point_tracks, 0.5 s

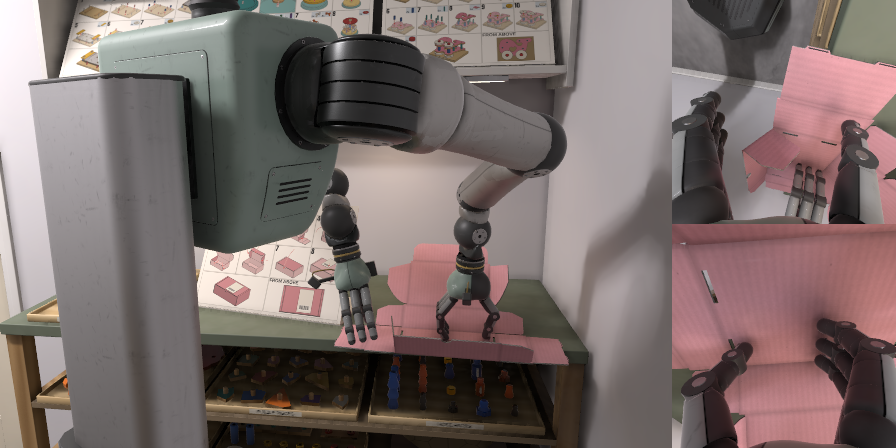R 288 237 1198, 1 95 30, -98 -5 20, 70, tips 0 -45 145, 23 43 146, 0 43 146, -23 43 146. L 62 218 1162, 24 97 3, 13 -7 99, 126, tips 0 76 145, 23 -74 147, 0 -74 147, -23 -74 147. Base. Camera 508, -2 -98 -21
0: (468.0, 279.9, 1.162)
1: (485.5, 331.5, 1.189)
2: (444.0, 327.9, 1.207)
3: (0.000, -0.045, 0.145)
4: (0.023, 0.043, 0.146)
5: (0.000, 0.043, 0.146)
6: (-0.023, 0.043, 0.146)
10: (350.3, 270.4, 1.158)
11: (366.4, 316.2, 1.234)
12: (360.9, 333.4, 1.090)
13: (0.000, 0.076, 0.145)
14: (0.023, -0.074, 0.147)
15: (0.000, -0.074, 0.147)
16: (-0.023, -0.074, 0.147)
base: (0.000, 0.000, 0.000)

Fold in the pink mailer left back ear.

0: (467.4, 283.9, 1.161)
1: (485.4, 335.3, 1.188)
2: (443.7, 332.0, 1.205)
3: (0.000, -0.045, 0.144)
4: (0.023, 0.043, 0.147)
10: (353.1, 265.3, 1.257)
11: (373.9, 310.2, 1.319)
12: (372.6, 317.0, 1.174)
15: (0.000, -0.073, 0.147)
base: (0.000, 0.000, 0.001)
